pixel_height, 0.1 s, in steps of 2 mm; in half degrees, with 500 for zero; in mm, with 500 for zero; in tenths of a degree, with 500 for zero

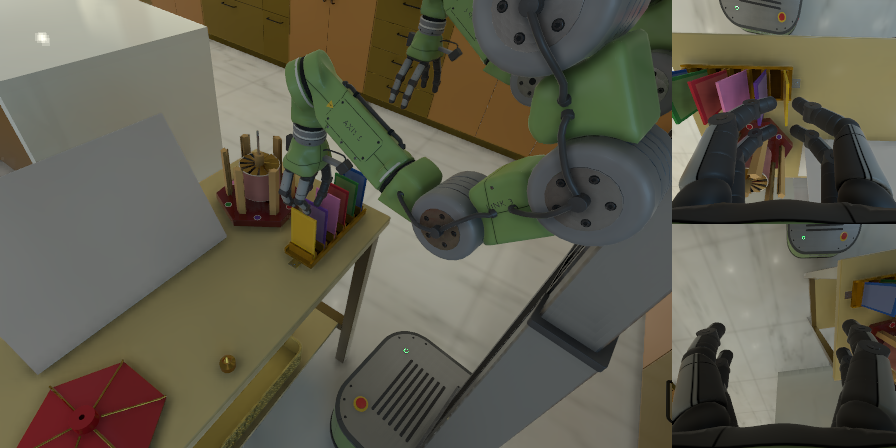R 248 415 943, 0 100 0, -67 0 -74, 126, tips 18 -74 147, 18 74 147, -18 74 147, -18 -74 147. L -12 508 588, -1 100 0, -57 0 -82, 16, tips 18 16 147, 18 -16 147, -18 -16 146, -18 16 147. Base. Camera 1480, 7 69 72, 100 -10 0

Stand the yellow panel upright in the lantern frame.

R413092532 L304202484500500500499t500500500i500500500m500499500r500500500 B500500500
